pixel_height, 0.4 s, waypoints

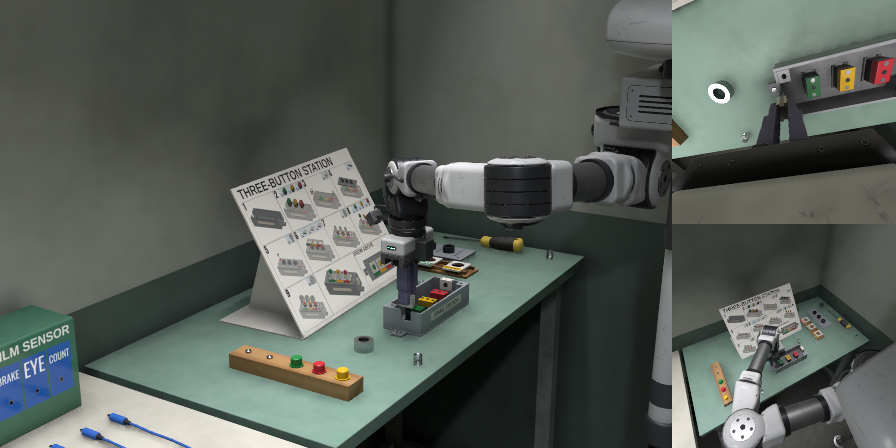R 120 603 1608, 0 100 0, 56 0 83, 12. Camera 675, 0 28 96, 100 1 0

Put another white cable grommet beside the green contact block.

R406298068500500500496
